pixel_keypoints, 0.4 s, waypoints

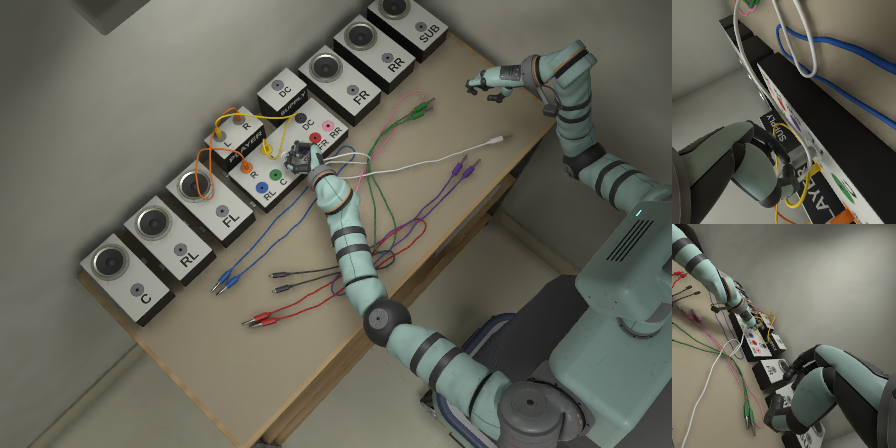R 303 -267 1359, -25 28 93, -94 -29 -17, 12, tips 14 22 90, 14 57 92, 6 36 62. L -112 -160 1479, -88 -18 44, -34 88 -33, 0, tips 15 -30 91, 16 -45 93, 5 -37 57. Base. Camera 1421, 0 -34 -94

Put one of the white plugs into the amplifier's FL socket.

R671266500650313501634304500t500500500i500501500m500500500 L496405501448402500452387501t500505500i498494499m500500501 B500500500
